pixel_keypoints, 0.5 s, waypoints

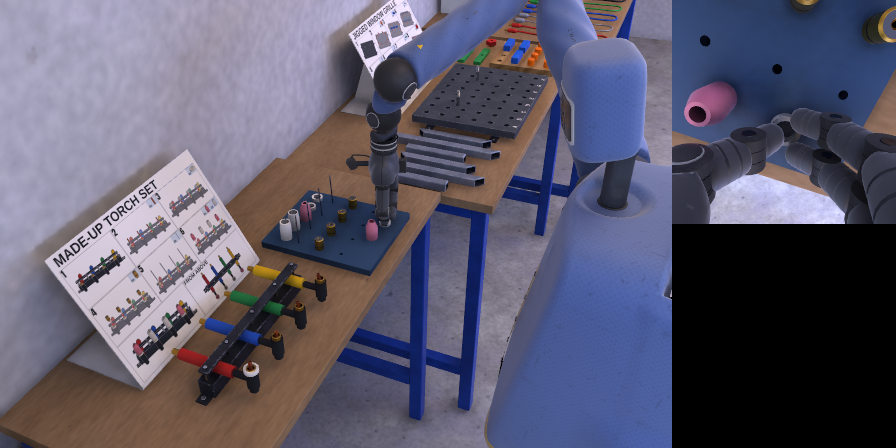R 116 -22 1695, 5 81 58, 15 -58 80, 2, tips 0 -12 176, 15 14 178, -15 12 178. Base. Camera 998, -5 -81 -58

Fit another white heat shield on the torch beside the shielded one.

R541396467542467470542462466t500502499i500496499m500495498
